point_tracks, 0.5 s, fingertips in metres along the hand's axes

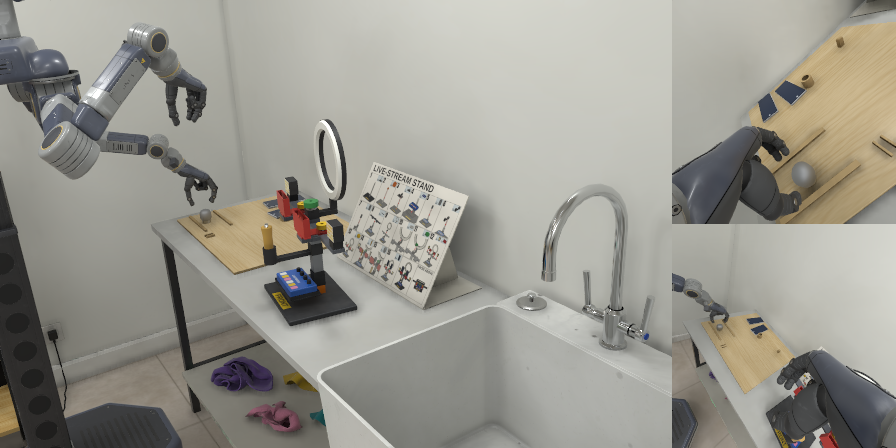R -370 -259 1688, -7 89 45, 56 -34 75, 35, tips 15 22 124, 23 71 126, 7 72 126, -10 41 66, -21 39 60. L -462 -81 2380, 8 93 35, -92 20 -35, 52, tips 15 -14 124, 24 -80 125, 6 -80 125, -10 -40 66, -22 -39 60. Base. Camera 828, -8 -93 -36
0: (181.6, 68.1, 1.634)
1: (175.0, 119.4, 1.667)
2: (191.3, 114.5, 1.708)
3 thumb: (0.015, 0.022, 0.124)
4 index: (0.023, 0.071, 0.126)
5 middle: (0.007, 0.072, 0.126)
6 ring: (-0.010, 0.041, 0.066)
7 little: (-0.021, 0.039, 0.060)
10: (195.7, 165.8, 2.338)
11: (190.5, 201.4, 2.367)
12: (211.0, 197.4, 2.392)
13 thumb: (0.015, -0.014, 0.124)
14 index: (0.024, -0.080, 0.125)
15 middle: (0.006, -0.080, 0.125)
16 ring: (-0.010, -0.040, 0.066)
17 little: (-0.022, -0.039, 0.060)
base: (0.000, 0.000, 0.000)

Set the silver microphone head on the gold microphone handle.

0: (181.7, 68.2, 1.634)
1: (175.0, 119.5, 1.667)
2: (191.4, 114.5, 1.708)
6 ring: (-0.010, 0.041, 0.065)
10: (195.8, 167.1, 2.343)
11: (190.8, 202.6, 2.373)
12: (211.1, 198.4, 2.399)
13 thumb: (0.015, -0.013, 0.124)
17 little: (-0.021, -0.039, 0.060)
